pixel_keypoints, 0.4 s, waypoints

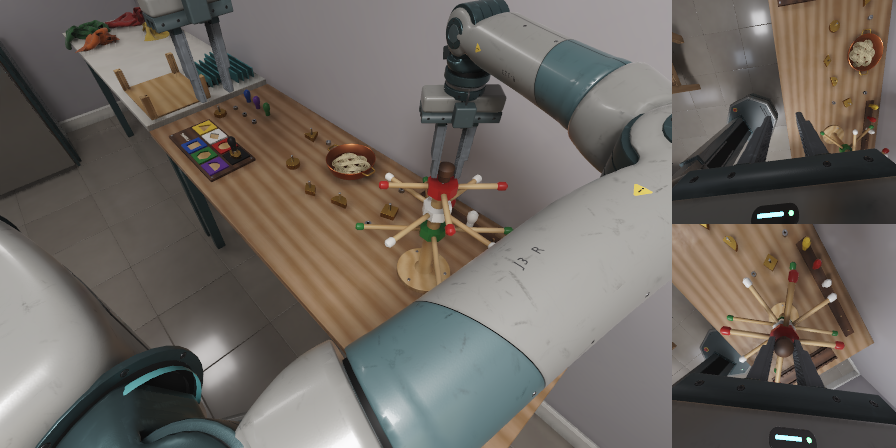R 217 -107 701, 5 68 74, 100 2 -9, 33. L -226 -250 658, 5 68 73, 76 -50 41, 44. Base. Camera 803, -5 -67 -74

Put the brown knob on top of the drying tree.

R620338503597415510619423495 L356191500 B500500500
